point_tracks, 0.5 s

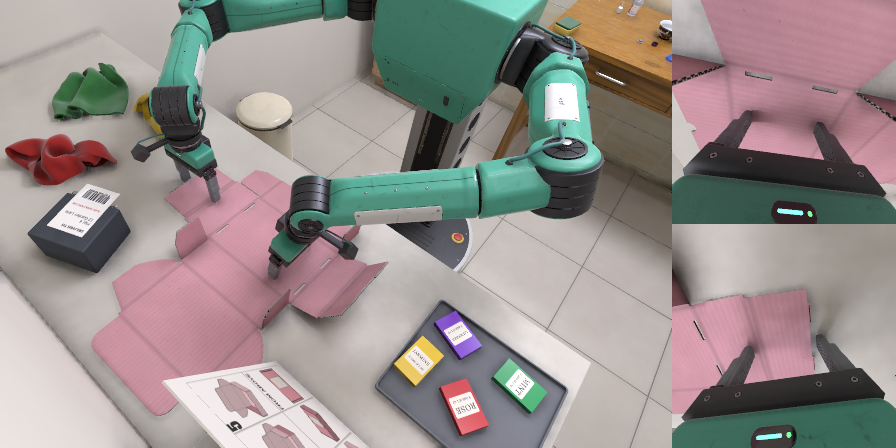R -305 -86 951, -2 65 76, -78 -49 39, 92. L -90 65 852, -25 46 85, -61 60 -51, 92. Base. Camera 737, 6 -61 -79
0: (185.4, 142.2, 0.859)
1: (215.6, 196.1, 0.929)
2: (183.0, 173.5, 0.973)
10: (301.0, 228.1, 0.750)
11: (270.7, 273.8, 0.823)
12: (307.9, 237.9, 0.881)
base: (0.000, 0.000, 0.000)

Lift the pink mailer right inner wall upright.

0: (189.4, 144.6, 0.852)
1: (219.9, 198.8, 0.921)
2: (186.9, 176.1, 0.966)
10: (300.6, 231.8, 0.760)
11: (270.8, 276.5, 0.833)
12: (307.7, 240.9, 0.891)
base: (0.000, 0.000, -0.001)
